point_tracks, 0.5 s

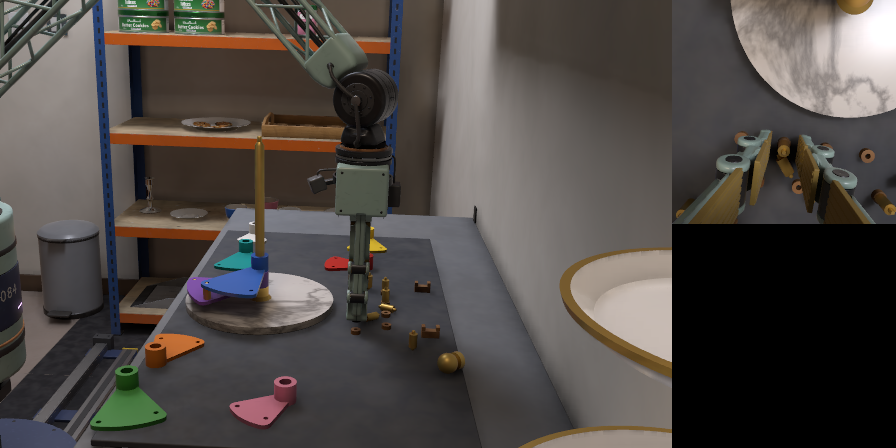R 35 130 1242, -3 96 28, 5 -28 96, 31. Base. Camera 1293, 3 -96 -28
0: (359.3, 231.9, 1.208)
1: (355.9, 306.5, 1.217)
2: (356.5, 295.1, 1.266)
base: (0.000, 0.000, 0.000)

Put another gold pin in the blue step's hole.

0: (359.3, 231.6, 1.208)
1: (356.1, 302.6, 1.232)
2: (356.4, 298.1, 1.251)
